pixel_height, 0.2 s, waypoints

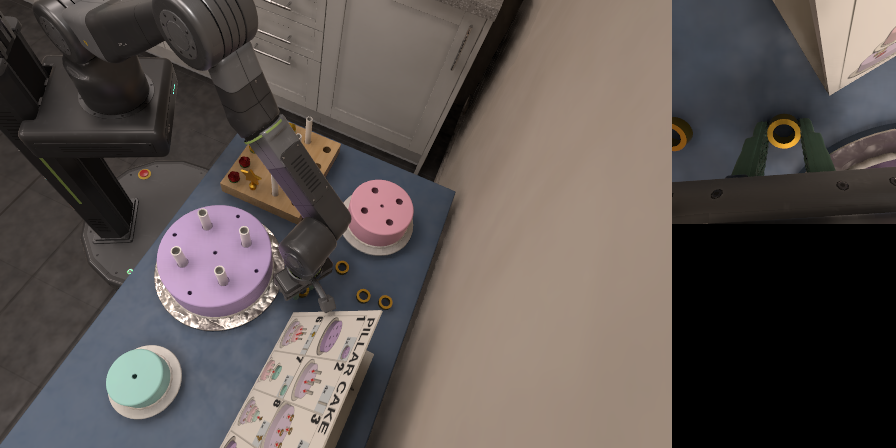R 17 854 290, 0 100 0, -81 0 -58, 29. Base. Camera 869, 9 88 47, 99 -11 0

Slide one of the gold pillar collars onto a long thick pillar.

R302284045500500499491 B500501500
